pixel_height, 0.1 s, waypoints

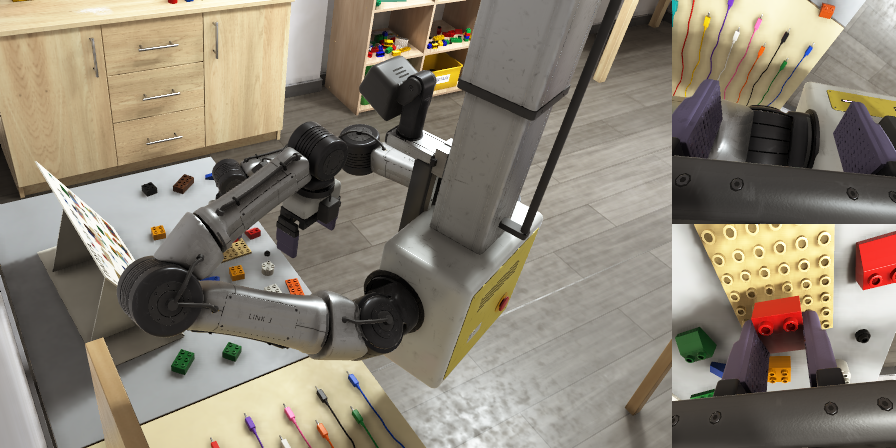R -145 1123 1261, 0 100 0, 84 0 54, 30. L 35 755 865, -1 100 -1, 62 1 78, 94. Base. Camera 1182, 7 64 76, 99 -11 0

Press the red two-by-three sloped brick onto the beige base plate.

R228234053500500500470 L306232427501501499500 B500500500
